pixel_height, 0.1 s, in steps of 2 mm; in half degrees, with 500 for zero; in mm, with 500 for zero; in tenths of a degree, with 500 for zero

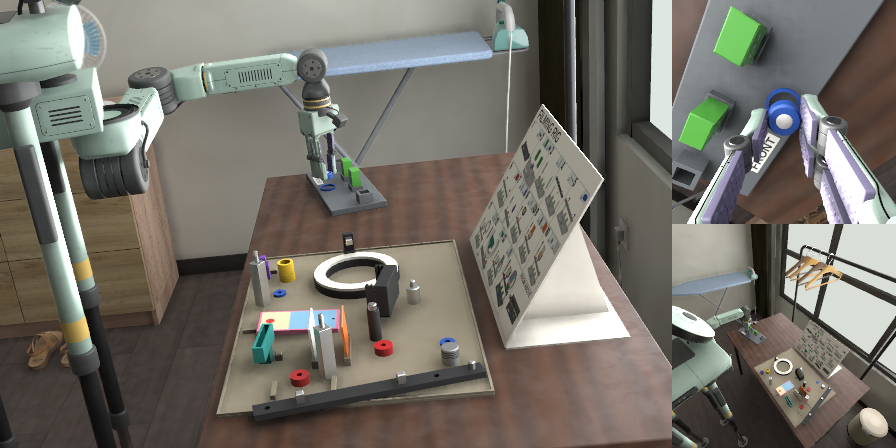R -100 651 1958, 0 100 0, -73 0 -68, 28. Base. Camera 1497, -4 38 93, 99 11 0

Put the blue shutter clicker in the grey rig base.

R325172418500500500491 B500500500
